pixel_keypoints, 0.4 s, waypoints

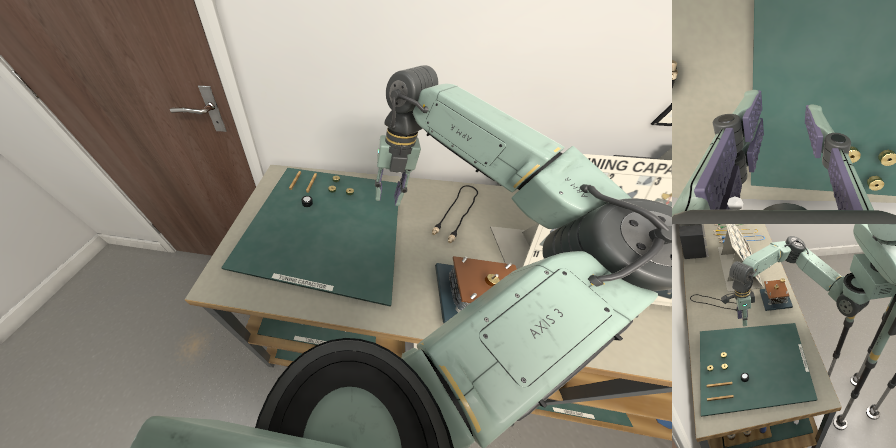R 138 -78 588, 0 68 74, -99 -10 9, 38. Base. Camera 494, 0 -67 -74

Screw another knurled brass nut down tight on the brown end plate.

R531378616534431621519440581 B500500500
